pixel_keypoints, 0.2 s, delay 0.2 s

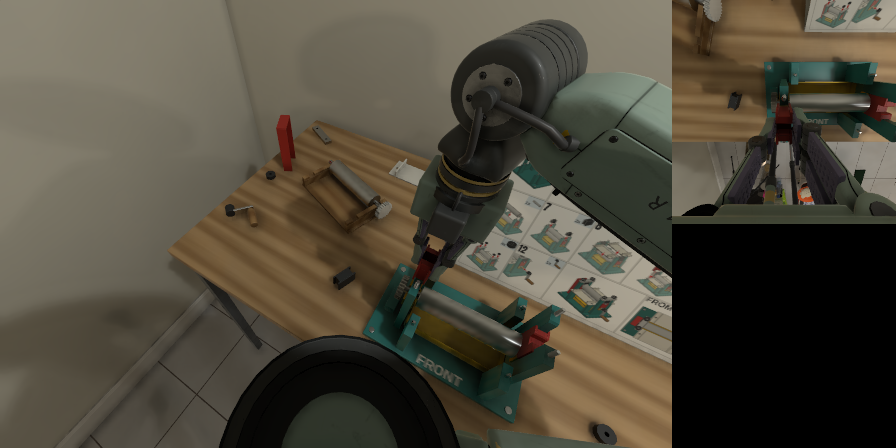R 132 47 407, 0 62 78, 85 41 -32, 18. Base. Head 2 52. Camera 1340, 0 -62 -79

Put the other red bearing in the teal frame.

R619464510581544504601557512
